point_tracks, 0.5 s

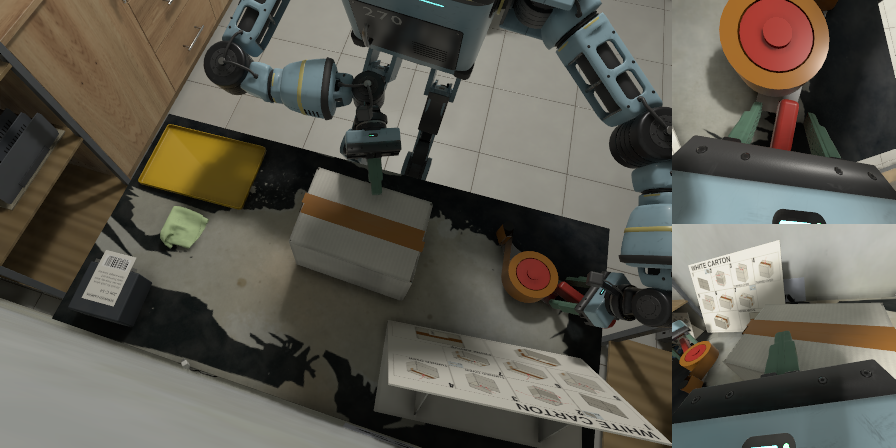R 84 -73 882, 7 99 -12, -100 7 -1, 0. L 515 155 963, -34 2 94, 68 -68 26, 60. Base. Camera 1727, -2 -40 -92
0: (370.8, 131.8, 0.897)
1: (380.4, 187.5, 0.882)
2: (370.7, 188.2, 0.882)
10: (614.3, 299.7, 0.850)
11: (573.0, 279.2, 0.973)
12: (553.8, 304.9, 0.952)
base: (0.000, 0.000, 0.000)

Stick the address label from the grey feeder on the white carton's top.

0: (341.4, 134.1, 0.895)
1: (356.0, 189.7, 0.877)
2: (330.4, 191.4, 0.888)
10: (630.1, 296.6, 0.804)
11: (579.8, 282.1, 0.923)
12: (570.2, 295.9, 0.912)
